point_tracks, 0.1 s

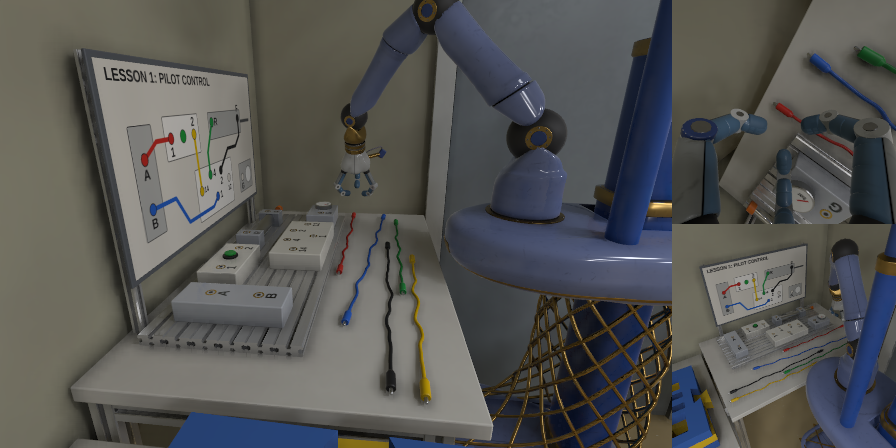R 64 -99 1183, 6 78 63, -11 63 -77, 41, tips 0 -29 133, 25 14 133, -25 14 133. Base. Camera 378, -1 -95 -32
0: (354.4, 157.9, 1.108)
1: (356.1, 186.3, 1.207)
2: (354.7, 197.2, 1.159)
3: (0.000, -0.029, 0.133)
4: (0.025, 0.014, 0.133)
5: (-0.025, 0.014, 0.133)
base: (0.000, 0.000, 0.000)

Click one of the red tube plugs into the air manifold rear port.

0: (354.1, 163.7, 1.138)
1: (355.5, 190.7, 1.238)
2: (354.1, 201.7, 1.190)
4: (0.025, 0.014, 0.132)
